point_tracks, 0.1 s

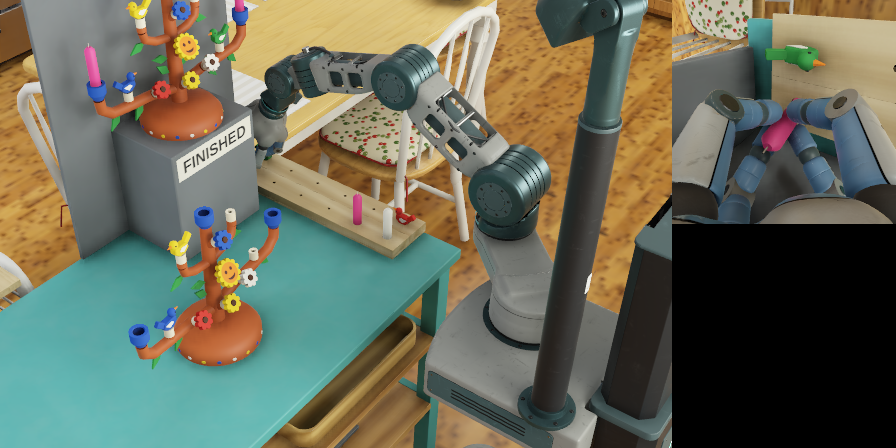R -190 -151 2081, -37 53 76, 11 84 -54, 14, tips 0 -16 156, 17 0 157, 0 18 157, -16 0 157. Base. Camera 2072, -1 -79 -62
0: (264.6, 119.8, 1.990)
1: (247.2, 147.5, 2.091)
2: (248.1, 160.0, 2.072)
3: (0.000, -0.016, 0.156)
4: (0.017, 0.000, 0.157)
5: (0.000, 0.018, 0.157)
6: (-0.016, 0.000, 0.157)
base: (0.000, 0.000, 0.000)

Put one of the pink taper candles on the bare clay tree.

0: (264.2, 113.2, 1.980)
1: (246.8, 143.7, 2.077)
2: (247.3, 151.2, 2.066)
3: (0.000, -0.007, 0.152)
4: (0.003, 0.000, 0.150)
5: (0.000, 0.003, 0.150)
6: (-0.003, 0.000, 0.150)
